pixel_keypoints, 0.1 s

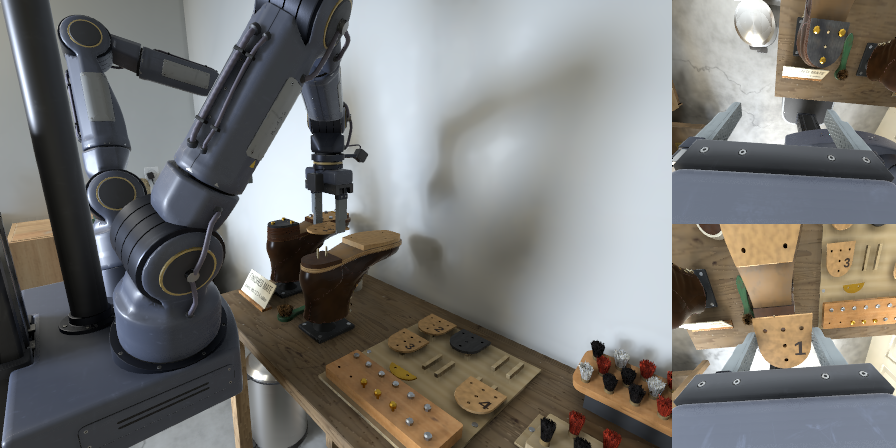R -16 -2 782, 1 96 27, 62 20 -75, 71. L -270 -132 978, 0 96 27, 63 20 -75, 110. Base. Camera 473, 0 -96 -27

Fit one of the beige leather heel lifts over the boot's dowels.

R485432519475505514497518525 L399361500 B500500500
